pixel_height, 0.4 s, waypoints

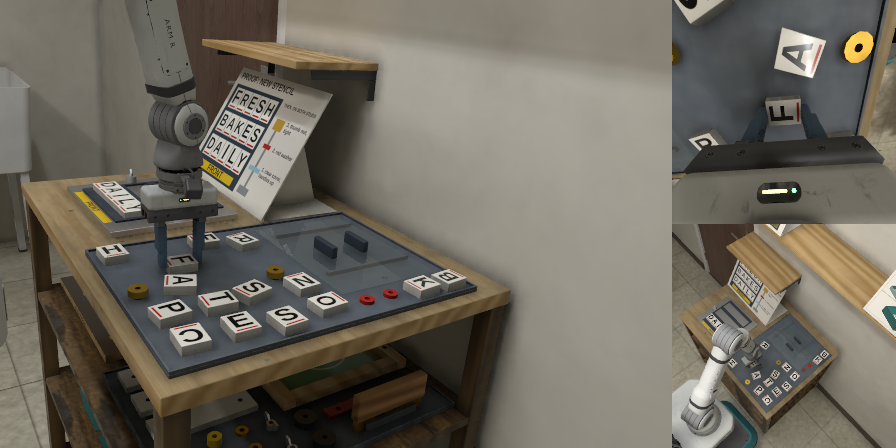R -221 407 885, 1 100 0, -85 0 -53, 47. Base. Camera 434, 3 35 94, 100 -9 0

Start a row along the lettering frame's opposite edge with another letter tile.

R179229067500500500492
